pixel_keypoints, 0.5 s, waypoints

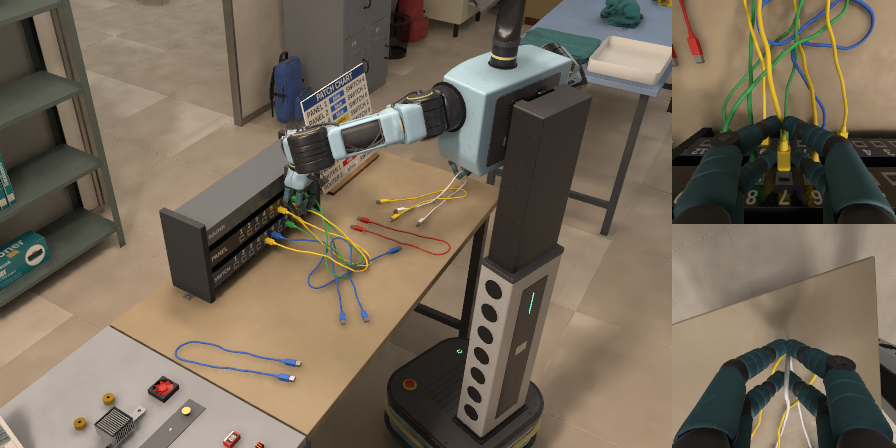R 416 -168 2204, 0 81 59, 65 45 -62, 0, tips 19 -3 131, 19 8 132, -19 5 131, -19 -4 131. L -100 -48 1908, 0 81 59, -54 49 -68, 0, tips 18 6 131, 19 -9 131, -19 -12 130, -19 12 131. Base. Camera 1219, 0 -81 -59

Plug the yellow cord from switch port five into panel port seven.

R629375500622421500627424500t500532475i500455460m500459461r500541461 L456416505455472505459467505t500480489i500530482m500525486r500472484 B500500500
